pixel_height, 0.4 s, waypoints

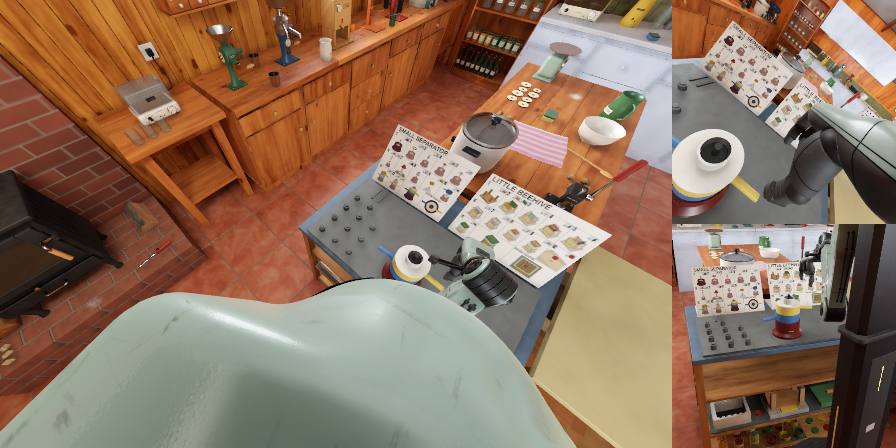R 361 646 253, 4 100 6, 60 -7 79, 49, tips 19 9 149, 19 103 150, 8 52 89, -14 49 80. Base. Camera 941, 0 85 52, 100 0 0

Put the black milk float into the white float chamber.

done
